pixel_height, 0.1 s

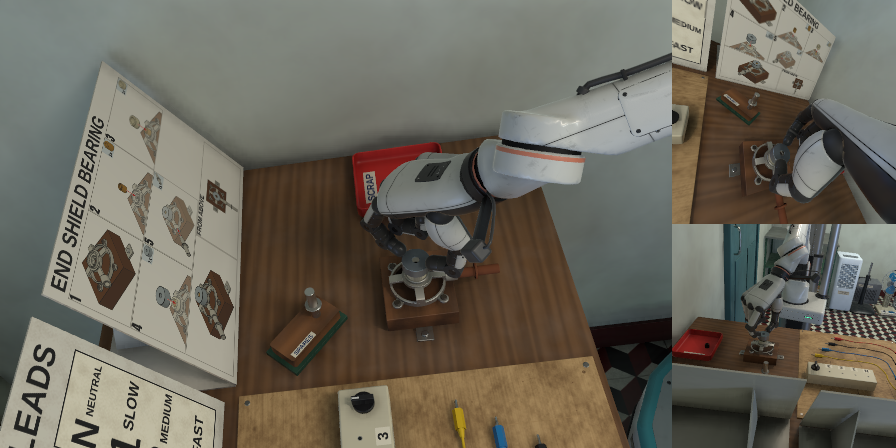R 5 752 556, -4 100 1, -84 -4 54, 16, tips 24 40 155, 25 91 157, 9 64 89, -14 60 80, -31 59 72. Base. Camera 835, -11 76 64, 99 14 0

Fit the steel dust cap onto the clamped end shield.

R416260081500500499485t503524489i503478489m500500500r500500500l501500500 B500500500
